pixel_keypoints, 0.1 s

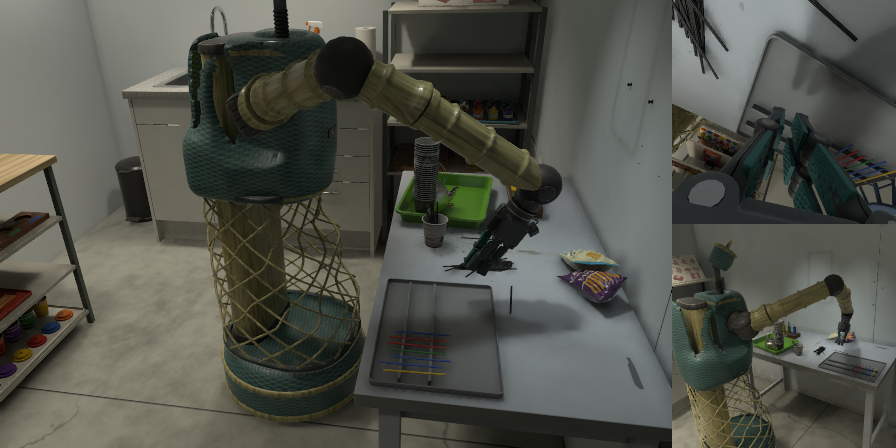R 329 91 1274, -45 76 47, 0 53 -85, 11. Base. Camera 778, -4 -89 -45

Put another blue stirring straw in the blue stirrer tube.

R670527468632576468635589467 B500500500
